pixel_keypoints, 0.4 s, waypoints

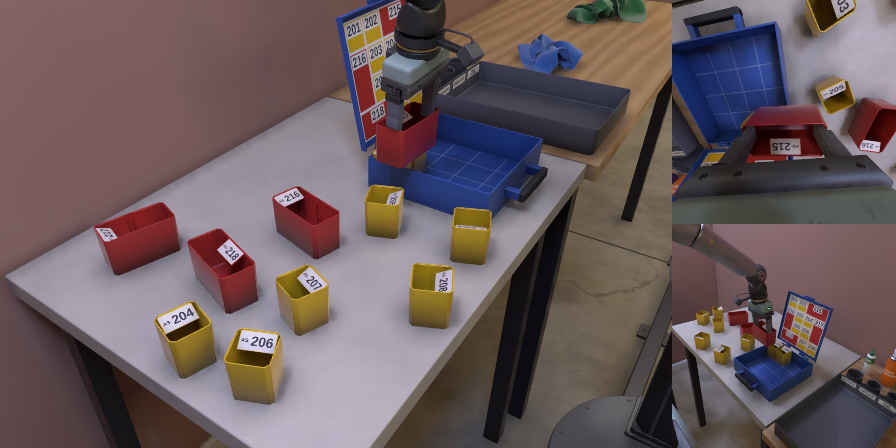R 118 -159 915, 1 73 69, -63 54 -56, 82. Camera 540, -3 -82 -57

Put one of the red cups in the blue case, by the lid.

R604208603611289594580328595
